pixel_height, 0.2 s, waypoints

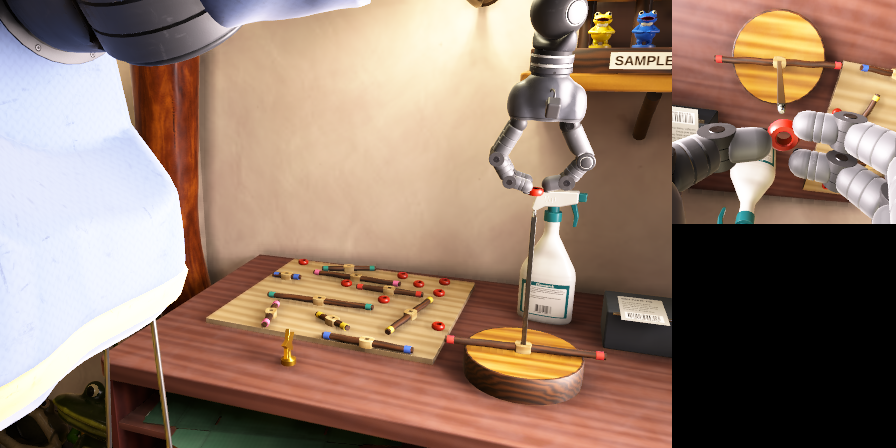R 311 205 946, -1 99 11, -97 -4 26, 13, tips 0 -20 158, 15 15 160, -15 15 160. Base. Camera 524, 0 27 96, 100 0 0

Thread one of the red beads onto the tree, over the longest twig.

R535193313498501499498t500501499i500499500m500499500 B500500500
